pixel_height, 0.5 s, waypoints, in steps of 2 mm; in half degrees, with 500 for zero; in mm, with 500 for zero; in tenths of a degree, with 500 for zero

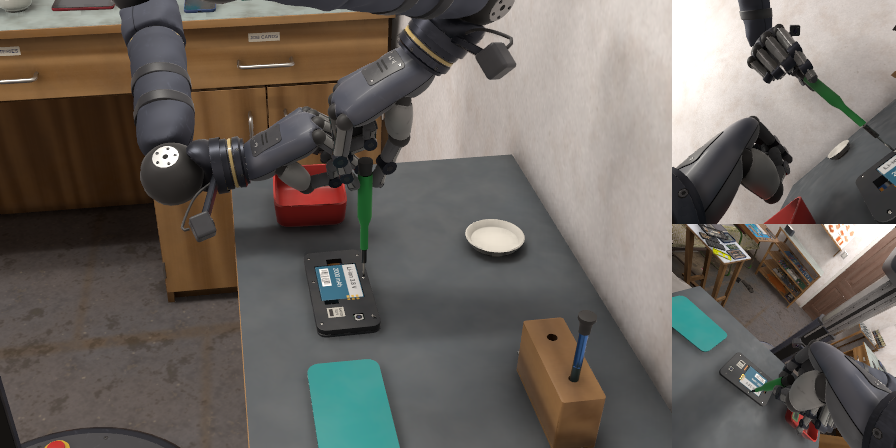R 30 469 789, -3 100 7, -97 -1 -24, 1, tips 15 37 124, 16 61 125, 7 45 63, -10 43 56, -22 42 51. L 26 528 903, 85 49 20, -51 86 5, 0, tips 21 -44 81, 17 -48 124, 6 -44 74, -10 -40 66, -23 -38 60. Base. Camera 1489, 0 56 83, 100 1 0

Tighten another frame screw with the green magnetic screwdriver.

R367179509500562500499t502519493i503482494m500500500r500499500l501499501 L360171480t500500500i500500501m500500501r500500500l500500500 B500500500
